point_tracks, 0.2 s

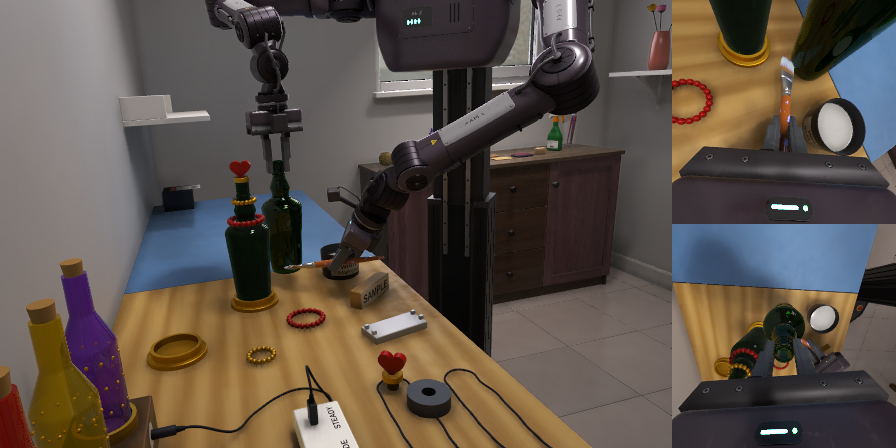R -126 -124 1066, 5 96 28, 91 -16 38, 26. L -2 85 1057, -49 72 49, 19 -47 87, 10. Base. Camera 429, -6 -96 -27
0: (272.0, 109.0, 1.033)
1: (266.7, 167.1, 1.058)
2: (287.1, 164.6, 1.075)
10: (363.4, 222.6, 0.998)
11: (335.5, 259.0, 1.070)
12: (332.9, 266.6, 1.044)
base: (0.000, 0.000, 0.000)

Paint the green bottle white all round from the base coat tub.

0: (272.0, 108.4, 1.034)
1: (272.7, 165.7, 1.062)
2: (281.5, 164.6, 1.070)
10: (363.1, 213.6, 0.991)
11: (334.6, 252.0, 1.059)
12: (332.9, 256.9, 1.042)
